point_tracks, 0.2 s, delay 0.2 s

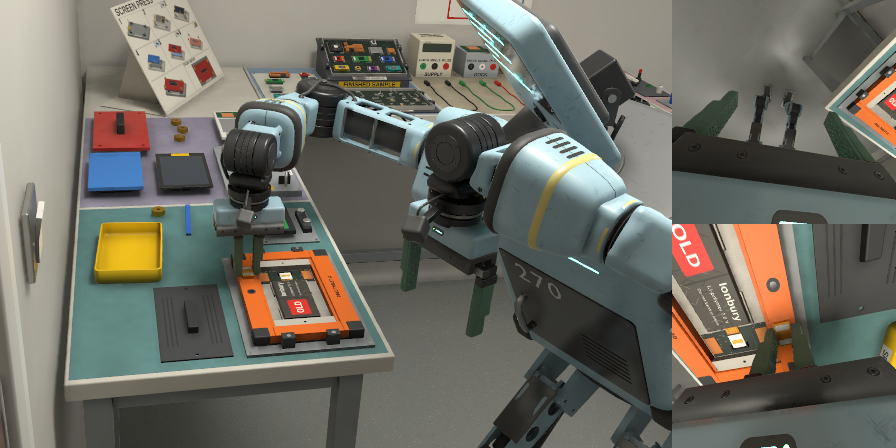R -150 74 1359, -7 89 44, -96 5 -26, 19. L 131 98 1006, -8 89 44, -60 -40 70, 110. Base. Camera 713, 8 -89 -44
0: (248.1, 202.3, 1.306)
1: (257.6, 265.8, 1.364)
2: (234.9, 267.2, 1.354)
10: (453.4, 215.5, 0.954)
11: (405.6, 278.4, 1.052)
12: (476.9, 326.8, 0.961)
base: (0.000, 0.000, 0.000)

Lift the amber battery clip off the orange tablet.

0: (248.0, 202.6, 1.306)
1: (261.9, 265.8, 1.366)
2: (230.4, 267.8, 1.352)
10: (453.3, 215.6, 0.953)
11: (405.5, 278.5, 1.052)
12: (476.8, 326.9, 0.961)
